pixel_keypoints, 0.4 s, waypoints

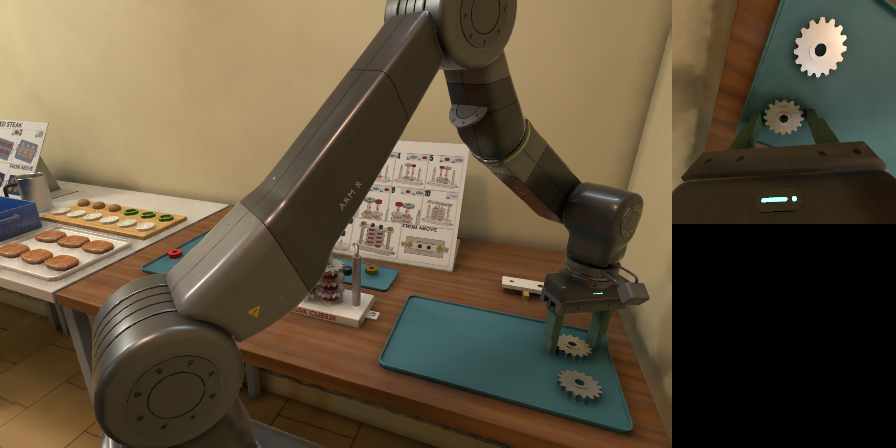R 385 193 654, 1 93 37, -99 5 -11, 66. Base. Camera 443, -1 -93 -37

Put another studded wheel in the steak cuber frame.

R749578499751672497715678501 B500500500
